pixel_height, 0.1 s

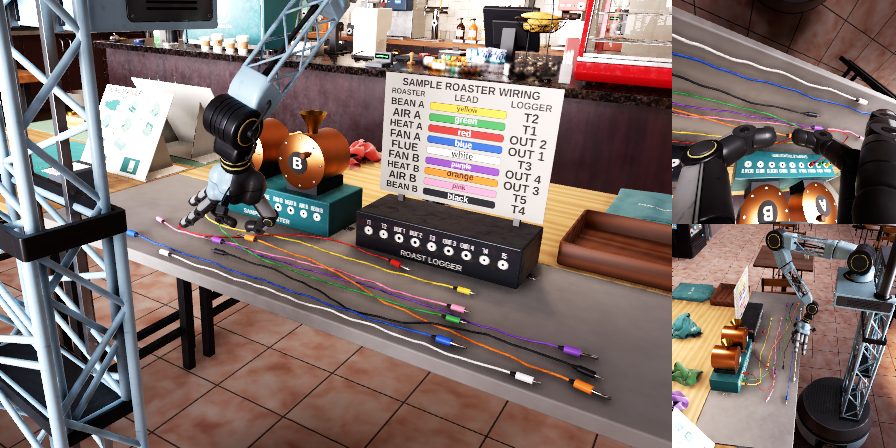R -191 470 1185, -4 90 43, -97 -14 21, 17, tips 0 -21 158, 30 116 164, 0 19 160, -30 122 159. Base. Camera 586, 1 36 93, 100 -3 0

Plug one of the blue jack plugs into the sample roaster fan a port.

R221220115500471499501t500500500i500505495m500500500r500503497 B500500500
